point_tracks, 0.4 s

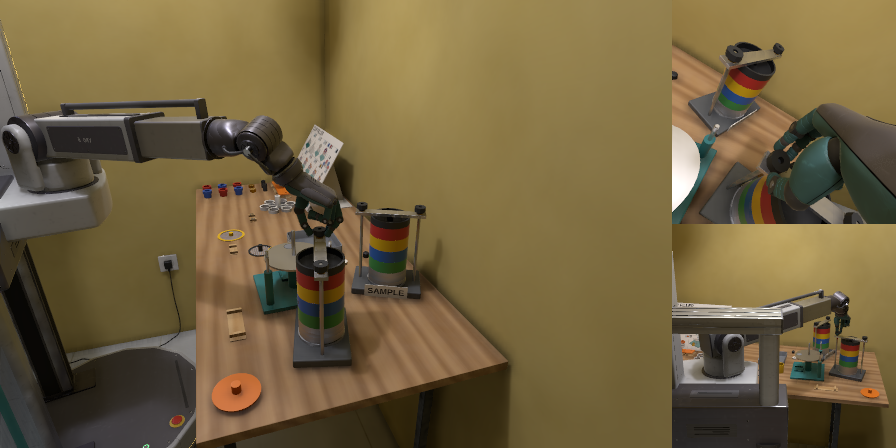R -37 12 858, -2 91 41, 99 -3 10, 25, tips 15 28 122, 24 69 123, 5 67 122, -8 30 73, -17 31 63. Base. Camera 1376, 0 -91 -40
0: (317.6, 175.3, 0.808)
1: (307.3, 229.1, 0.856)
2: (328.1, 228.5, 0.860)
3: (0.015, 0.028, 0.122)
4: (0.024, 0.069, 0.123)
5: (0.005, 0.067, 0.122)
6: (-0.008, 0.030, 0.073)
7: (-0.017, 0.031, 0.063)
base: (0.000, 0.000, 0.000)

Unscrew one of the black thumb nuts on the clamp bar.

0: (317.1, 174.3, 0.809)
1: (309.5, 224.8, 0.873)
2: (326.0, 231.0, 0.845)
4: (0.023, 0.068, 0.123)
5: (0.006, 0.068, 0.123)
6: (-0.008, 0.031, 0.078)
7: (-0.018, 0.032, 0.071)
